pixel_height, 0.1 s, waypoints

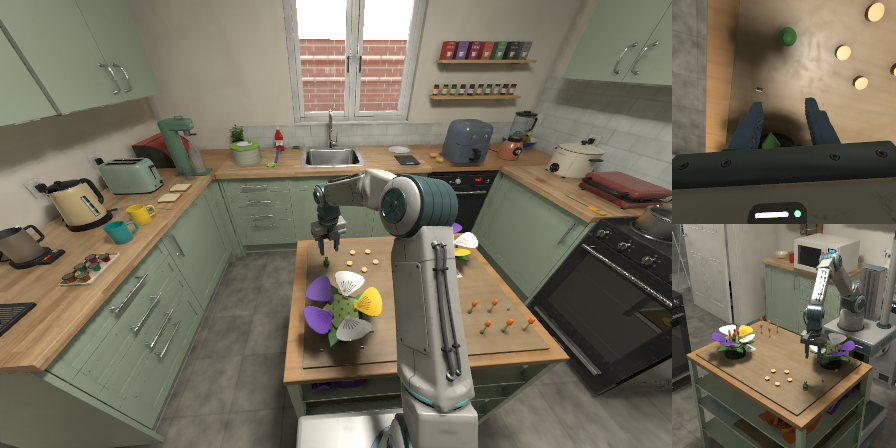R -25 547 599, 0 100 0, 91 0 41, 44. Base. Camera 708, 0 59 81, 100 0 0

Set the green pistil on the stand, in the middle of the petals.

R325250101501498500500 B500500500
